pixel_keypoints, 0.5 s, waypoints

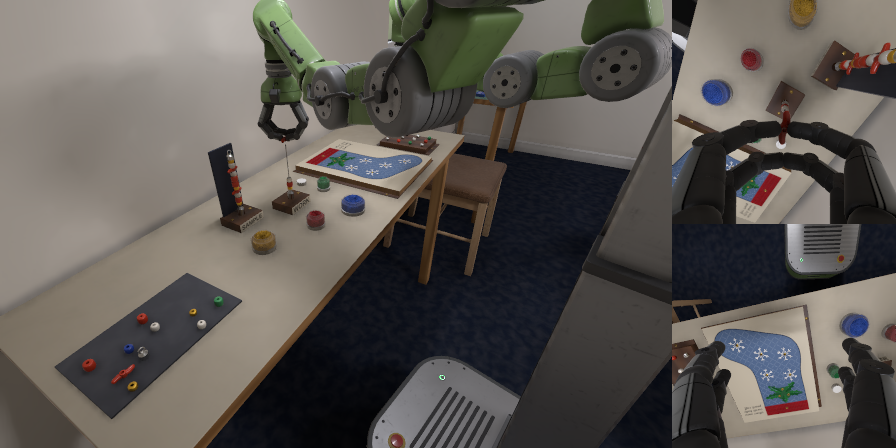R 173 -287 947, 2 83 55, -67 42 -61, 126, tips 18 -74 147, 18 74 147, -18 74 147, -18 -74 147. L -124 -212 874, 2 84 55, -100 -2 7, 5, tips 18 10 130, 18 -11 130, -18 -6 129, -18 6 129. Base. Camera 495, -2 -83 -55

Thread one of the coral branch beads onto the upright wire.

R566270500 L446299519448372519454372518t500493496i500511494m500509495r500491495
